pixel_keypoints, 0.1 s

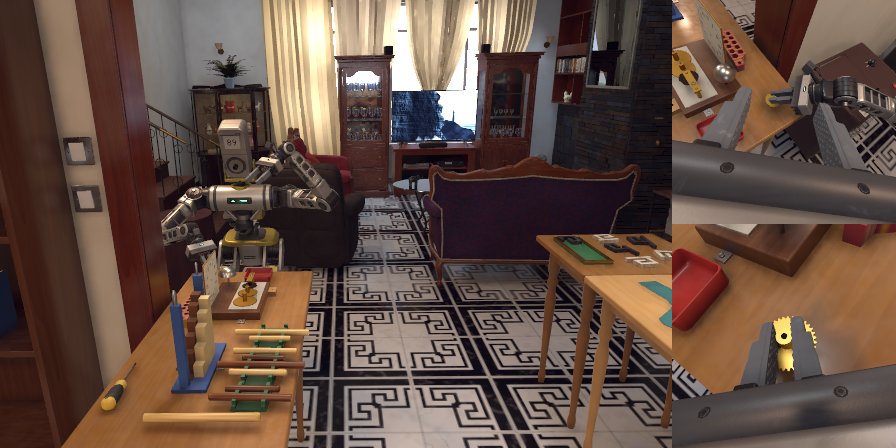R -489 175 1938, 55 72 -43, -75 20 -63, 14. L -333 -175 1990, -60 67 -44, -71 -20 67, 59. Base. Camera 1553, -2 -96 -29

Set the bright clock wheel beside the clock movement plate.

R361516497377548494372550499 L437407500
